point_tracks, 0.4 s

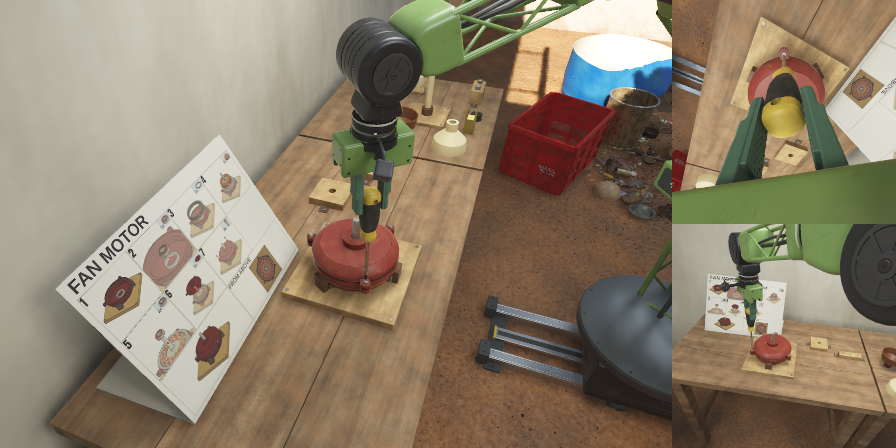R 54 -25 764, 0 76 65, -93 23 -27, 32. Base. Camera 728, 0 -76 -65
0: (372.1, 143.0, 0.686)
1: (383.2, 204.1, 0.771)
2: (353.6, 211.4, 0.757)
base: (0.000, 0.000, 0.000)

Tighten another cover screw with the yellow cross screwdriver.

0: (372.0, 147.4, 0.691)
1: (374.0, 209.8, 0.772)
2: (362.8, 212.7, 0.766)
